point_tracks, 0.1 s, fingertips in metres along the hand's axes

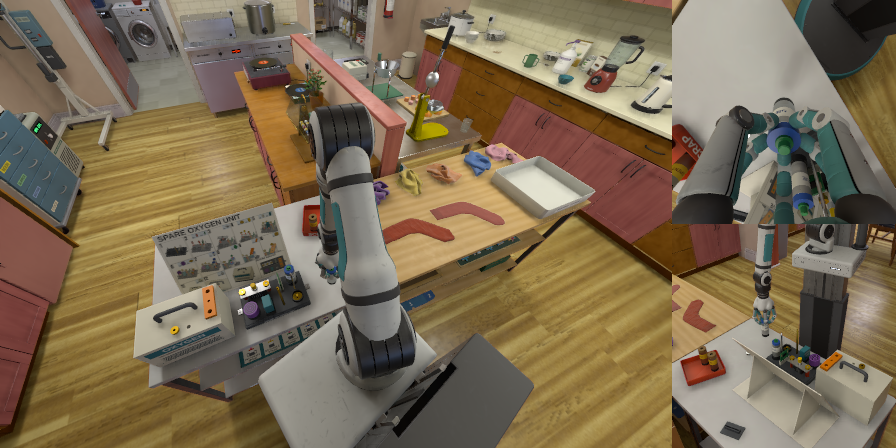R -17 181 988, 0 63 77, -94 27 -22, 33, tips 0 -24 146, 22 -7 146, 14 20 146, -15 21 146, -24 -7 146. Base. Camera 1018, 0 -64 -77
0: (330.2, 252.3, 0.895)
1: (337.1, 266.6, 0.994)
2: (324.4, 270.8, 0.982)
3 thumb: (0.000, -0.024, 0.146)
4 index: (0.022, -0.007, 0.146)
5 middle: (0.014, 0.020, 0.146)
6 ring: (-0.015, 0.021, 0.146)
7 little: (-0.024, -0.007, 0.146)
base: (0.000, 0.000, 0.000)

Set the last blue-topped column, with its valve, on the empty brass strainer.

0: (318.7, 251.7, 0.862)
1: (325.3, 267.5, 0.958)
2: (315.6, 270.5, 0.950)
3 thumb: (0.000, -0.004, 0.136)
4 index: (-0.003, 0.002, 0.130)
5 middle: (-0.002, -0.002, 0.130)
6 ring: (0.001, -0.001, 0.131)
7 little: (0.001, 0.000, 0.131)
